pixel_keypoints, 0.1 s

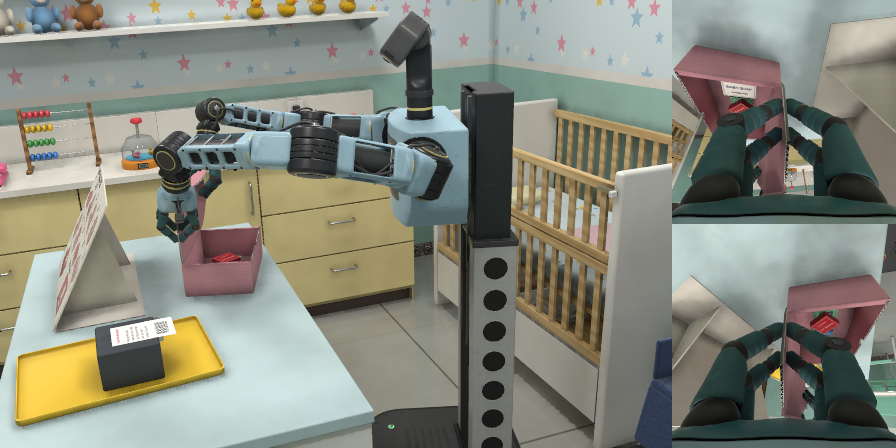R -359 -85 1809, -10 99 -9, 98 8 -16, 0, tips 19 -5 130, 19 8 131, -19 7 131, -19 -6 130. L -352 17 1515, -13 73 67, -97 6 -25, 0, tips 19 6 130, 19 -7 130, -19 -7 130, -19 6 130. Base. Camera 1481, -5 -94 -32

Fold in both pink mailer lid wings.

R378386497367450500373452497t500519489i500471481m500471481r500527482 L352446506344509501353507504t500481489i500529481m500529481r500474482
